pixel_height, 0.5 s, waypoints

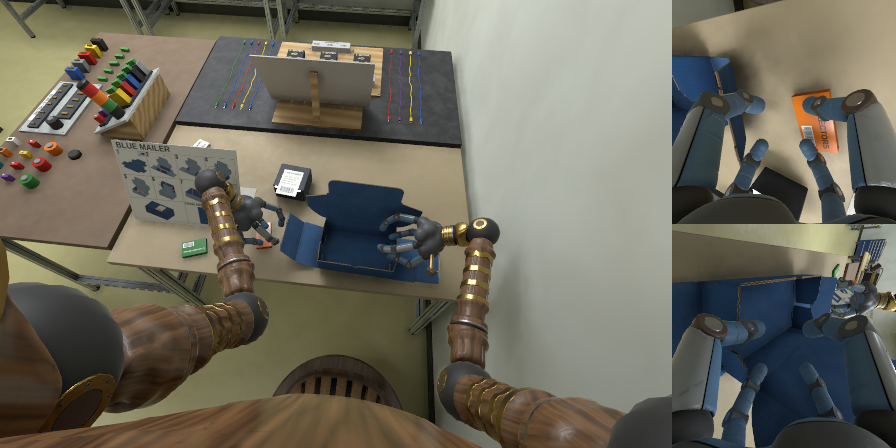R 169 906 456, -82 55 17, -27 -63 73, 74, tips 0 -47 179, 47 0 179, 0 47 179, -49 0 179. L -231 964 522, 44 90 -7, -74 31 -59, 74, tips 0 47 178, 47 0 179, 0 -47 179, -47 0 179. Base. Camera 1020, 0 87 50, 100 0 0

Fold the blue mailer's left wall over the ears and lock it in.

R387243105505499501501t500498500i500500500m500500500r472489502 L277232065498500492499t500500501i500500499m500500500r500499500
